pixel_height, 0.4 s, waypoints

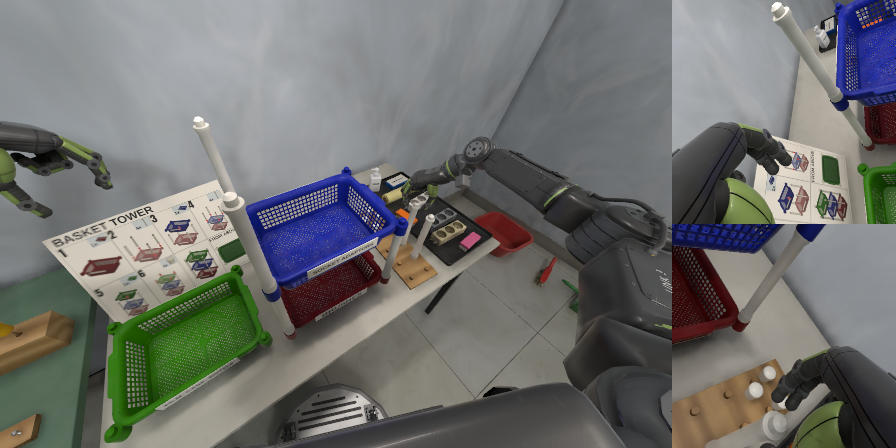R 253 476 530, -1 100 -1, -87 0 49, 37, tips 15 20 124, 24 72 126, 6 73 125, -10 40 66, -21 39 60. L -417 228 276, 0 100 -1, -46 -1 -89, 65, tips 15 -7 124, 24 -87 125, 6 -87 125, -10 -40 66, -22 -39 59. Base. Head -10 47. Camera 694, 0 73 68, 100 0 0

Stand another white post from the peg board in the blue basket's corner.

R413209191500500500486t500507500i500490500m500492500r500500500l500500500 L086190482500515500501t500500500i500499499m500499500r500500500l500500500 B500501500
